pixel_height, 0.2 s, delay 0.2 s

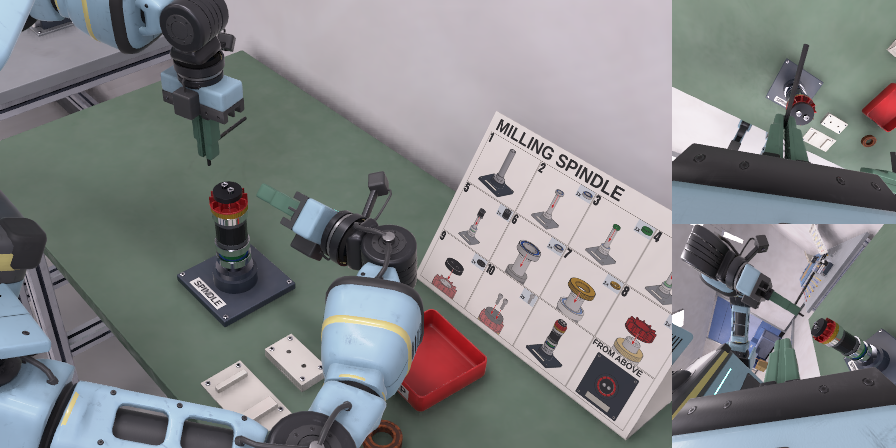R -87 742 951, -76 0 65, 45 72 53, 0. L -183 751 1073, 0 100 0, 84 0 -54, 4. Base. Camera 1006, 0 64 77, 100 -1 0

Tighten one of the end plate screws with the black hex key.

R268193266436500555500 L221161241500507499496 B500500500
